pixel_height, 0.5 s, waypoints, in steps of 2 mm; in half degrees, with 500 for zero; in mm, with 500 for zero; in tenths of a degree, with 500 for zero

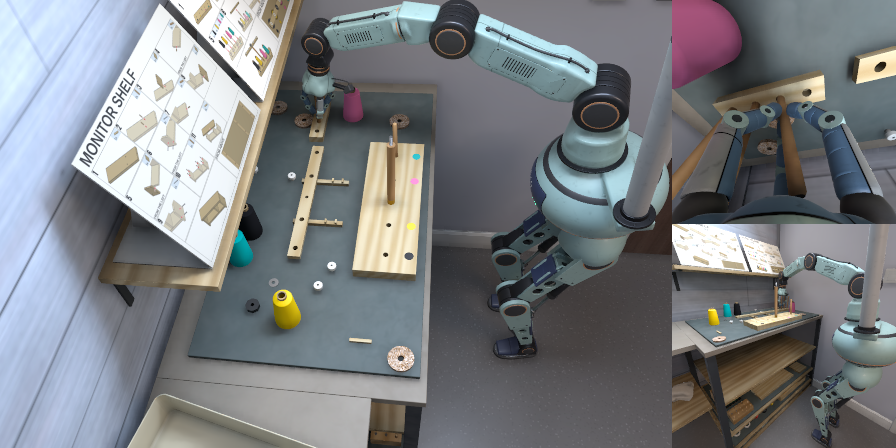R -135 1114 1278, -10 99 4, -80 -6 -60, 9, tips 0 -12 147, 10 6 147, -12 7 147. Base. Camera 2053, -6 79 61, 100 8 0

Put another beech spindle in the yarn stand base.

R317108475500500500491t500514493i487492491m516491491 B500500500
